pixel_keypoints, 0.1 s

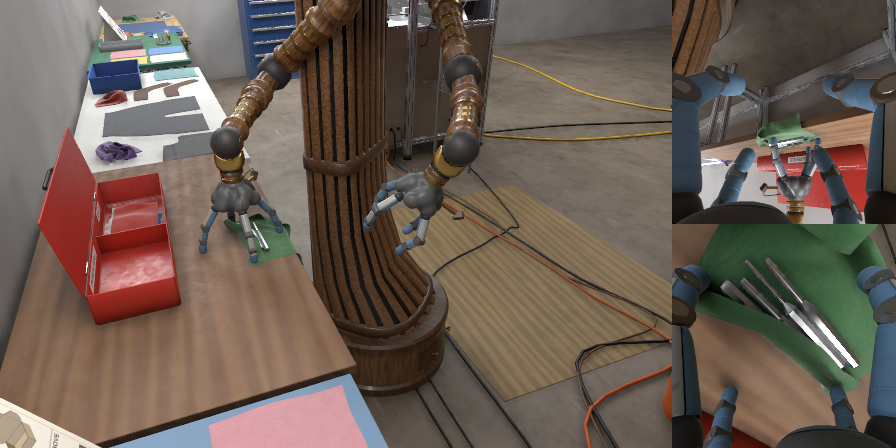R -263 38 1395, 4 86 51, 43 45 -79, 195, tips 0 -111 179, 109 0 179, 0 109 179, -110 0 179. L 137 9 1288, -52 64 56, 38 76 -53, 119, tips 0 70 179, 70 0 179, 0 -69 179, -69 0 179. Base. Camera 1599, -3 -86 -51

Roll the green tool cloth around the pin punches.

R400466497396498498416552496t500505502i499500500m497501500r499500500 L580457500565537498539473501t500500500i500500500m500500500r500500500 B500500500
